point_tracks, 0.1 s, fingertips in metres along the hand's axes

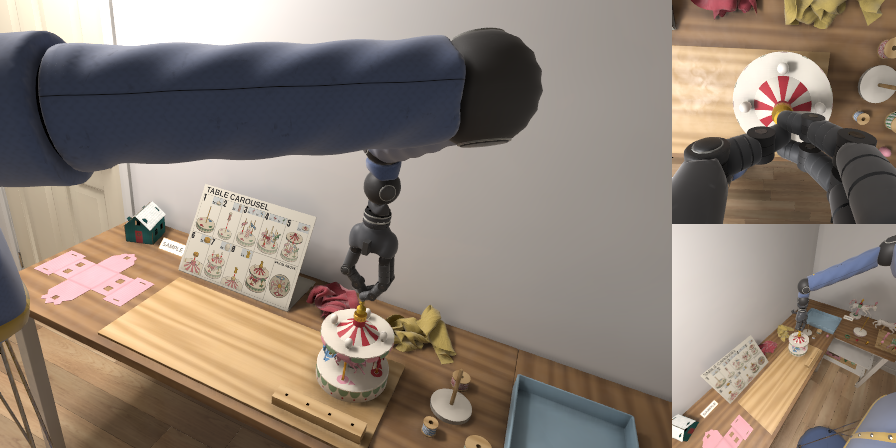R 68 156 1069, -10 89 45, 89 28 -35, 0, tips 0 -5 171, 15 2 174, -15 2 173. Base. Camera 1645, 10 -89 -45
0: (371.5, 245.4, 1.015)
1: (360.3, 288.7, 1.072)
2: (368.2, 291.6, 1.065)
3 thumb: (0.000, -0.005, 0.171)
4 index: (0.015, 0.002, 0.174)
5 middle: (-0.015, 0.002, 0.173)
base: (0.000, 0.000, 0.000)

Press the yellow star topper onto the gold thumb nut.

0: (371.4, 246.6, 1.016)
1: (358.1, 289.0, 1.075)
2: (370.8, 293.6, 1.064)
3 thumb: (0.000, -0.023, 0.176)
4 index: (0.015, 0.013, 0.180)
5 middle: (-0.015, 0.013, 0.179)
